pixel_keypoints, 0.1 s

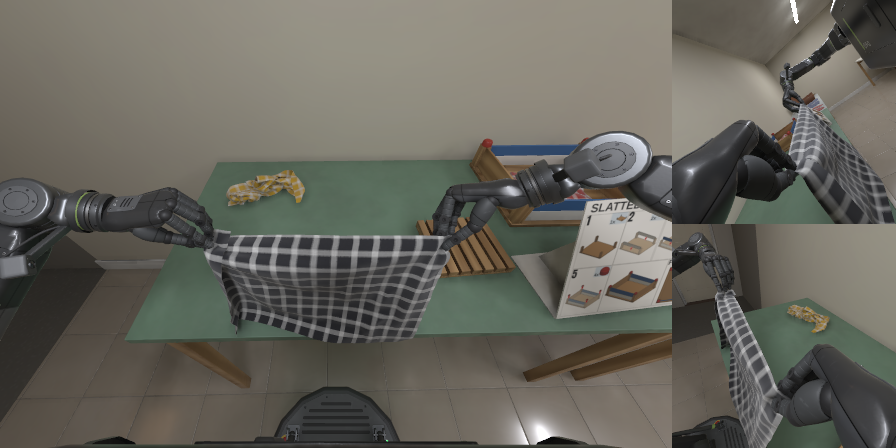R 187 27 433, -40 84 38, -68 -55 49, 0, tips 15 37 125, 20 49 125, 4 48 126, -12 47 122, -28 49 109. L -231 30 433, 60 48 64, -79 47 39, 0, tips 16 -42 124, 22 -52 126, 3 -46 126, -12 -47 121, -27 -48 109. Base. Head 0 48. Camera 622, 0 -67 -74

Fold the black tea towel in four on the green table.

R639429551605521548595513548t502519494i499490497m501495497r500500500l500500500 L302467551370524547379514545t500488496i498513495m501504498r500500500l500499500 B500500500 E501499
